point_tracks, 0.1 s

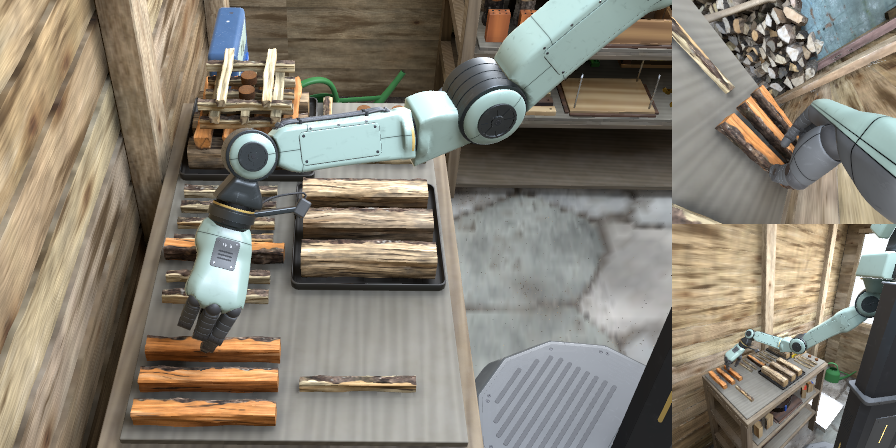R -182 150 1204, -35 68 65, -2 69 -73, 20, tips 20 29 149, 20 84 150, 8 53 89, -13 49 80. Base. Camera 1015, 1 -73 -69
0: (230.9, 273.9, 1.127)
1: (210.5, 316.2, 1.219)
2: (207.0, 337.9, 1.190)
3: (0.020, 0.029, 0.149)
4: (0.020, 0.084, 0.150)
5: (0.008, 0.053, 0.089)
6: (-0.013, 0.049, 0.080)
base: (0.000, 0.000, 0.000)

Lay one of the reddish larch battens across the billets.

0: (232.0, 278.1, 1.132)
1: (211.6, 319.9, 1.225)
2: (208.1, 341.4, 1.195)
4: (0.019, 0.083, 0.150)
5: (0.007, 0.053, 0.089)
6: (-0.013, 0.049, 0.079)
